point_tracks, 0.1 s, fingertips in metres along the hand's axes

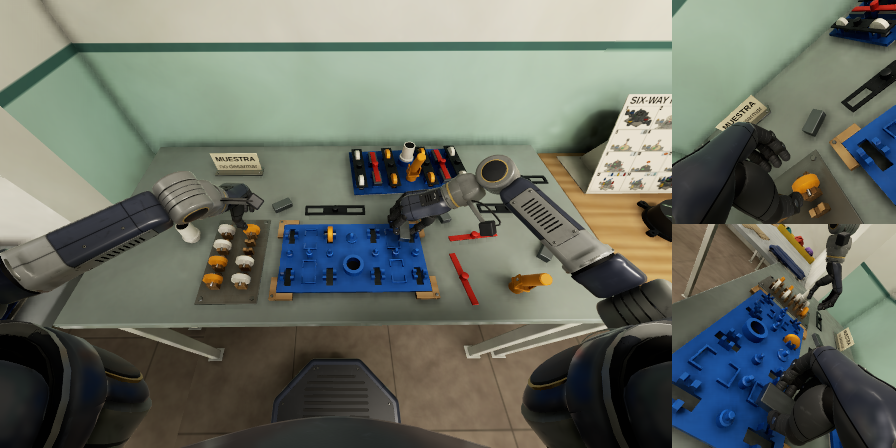R 176 15 645, -14 51 85, -99 -7 -12, 23, tips 15 26 124, 21 64 125, 4 64 125, -12 62 122, -27 61 109. L -230 -19 644, -1 57 82, -4 82 -57, 40, tips 15 -19 124, 21 -75 125, 4 -74 126, -13 -75 122, -27 -77 110. Base. Head 0 55. Camera 1446, 0 -57 -82
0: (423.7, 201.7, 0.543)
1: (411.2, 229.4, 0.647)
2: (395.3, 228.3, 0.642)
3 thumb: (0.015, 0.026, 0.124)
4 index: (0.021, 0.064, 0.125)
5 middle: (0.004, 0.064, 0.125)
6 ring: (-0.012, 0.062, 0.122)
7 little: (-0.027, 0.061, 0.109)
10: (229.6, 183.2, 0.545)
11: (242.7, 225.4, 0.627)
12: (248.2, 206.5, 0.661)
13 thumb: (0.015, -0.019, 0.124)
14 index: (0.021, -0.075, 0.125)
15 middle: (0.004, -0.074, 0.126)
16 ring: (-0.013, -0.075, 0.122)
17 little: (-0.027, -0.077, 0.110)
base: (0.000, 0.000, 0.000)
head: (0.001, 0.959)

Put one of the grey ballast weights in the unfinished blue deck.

0: (413.3, 205.5, 0.557)
1: (399.4, 231.5, 0.661)
2: (389.4, 231.3, 0.657)
3 thumb: (0.014, 0.047, 0.118)
4 index: (0.020, 0.052, 0.121)
5 middle: (0.005, 0.058, 0.123)
6 ring: (-0.012, 0.058, 0.120)
10: (229.6, 183.1, 0.544)
11: (242.7, 225.5, 0.626)
12: (248.2, 206.5, 0.660)
13 thumb: (0.015, -0.020, 0.124)
16 ring: (-0.012, -0.074, 0.122)
head: (0.000, 0.958)
